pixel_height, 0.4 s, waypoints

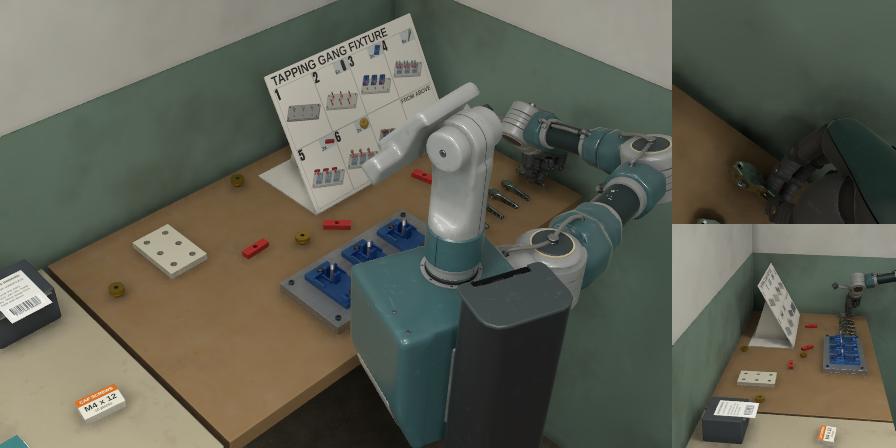R 423 1131 1580, 3 100 4, 71 -5 70, 1, tips 16 38 124, 24 54 125, 7 53 125, -10 40 62, -21 40 56. Base. Camera 1159, 0 62 78, 100 0 0

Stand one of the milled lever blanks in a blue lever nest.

R535150100500500500499t502517493i498491496m498490495r500500496l500501497 B500500500
